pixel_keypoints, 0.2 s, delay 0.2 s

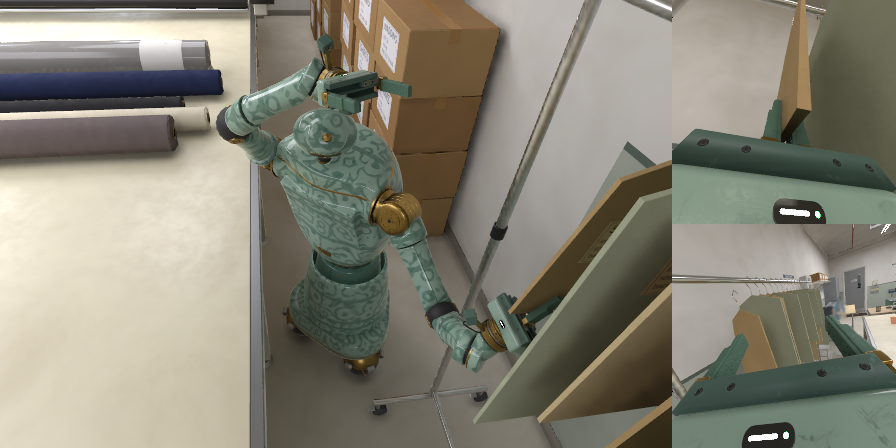R 77 -220 739, 56 39 -73, -82 36 -44, 108. L 411 139 800, 57 -63 -53, 16 71 -68, 8. Camera 961, 4 -74 -67

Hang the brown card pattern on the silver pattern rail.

R504295500 L685630456741587455736572450
